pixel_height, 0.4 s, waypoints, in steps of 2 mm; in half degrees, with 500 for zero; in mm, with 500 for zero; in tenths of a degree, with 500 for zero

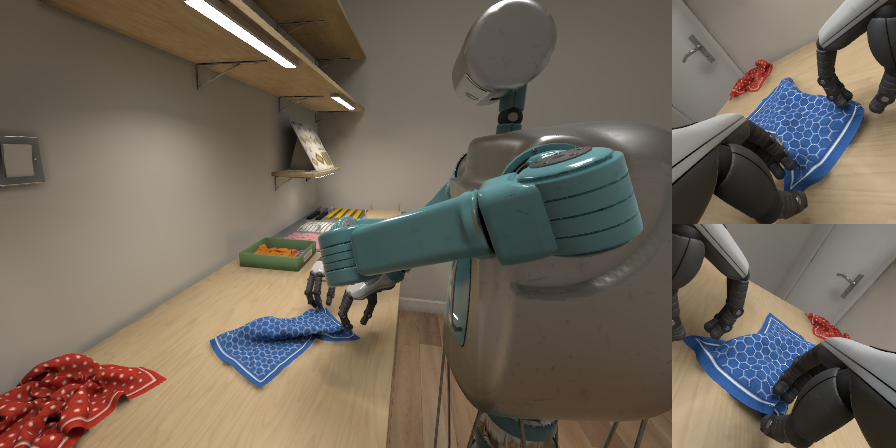R -29 403 829, 0 97 -23, -64 -18 -75, 25, tips 15 27 124, 21 67 125, 4 67 125. L 54 403 730, -12 99 10, 91 7 41, 26, tips 15 -27 124, 21 -67 125, 4 -68 125. Base. Camera 1220, 0 22 98, 100 -1 0

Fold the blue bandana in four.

R323300410501501500502t500498500i500502500m500502500 L355319410500501500502t500502500i500498500m500499500 B500500500
